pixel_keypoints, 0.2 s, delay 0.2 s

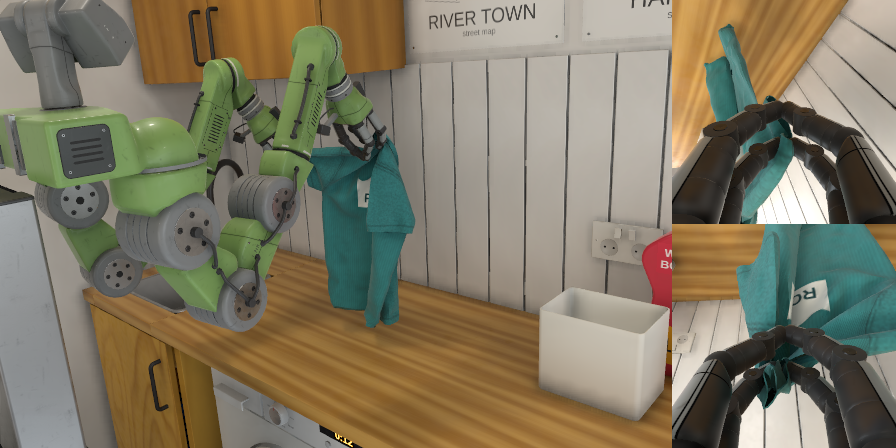R 69 -158 1277, 41 65 64, -73 -18 66, 0, tips 18 -3 147, 18 6 148, -18 5 147, -18 -10 148. L -91 -151 1434, 61 67 41, 17 -62 76, 0, tips 18 3 147, 18 -6 149, -18 -5 148, -18 10 148. Base. Camera 1567, -8 -96 -27

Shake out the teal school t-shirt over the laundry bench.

R508320501534387501527386501t500526484i500463475m500465476r500539475 L423330489461378494458389491t500473483i500540472m500537474r500462475 B500500500
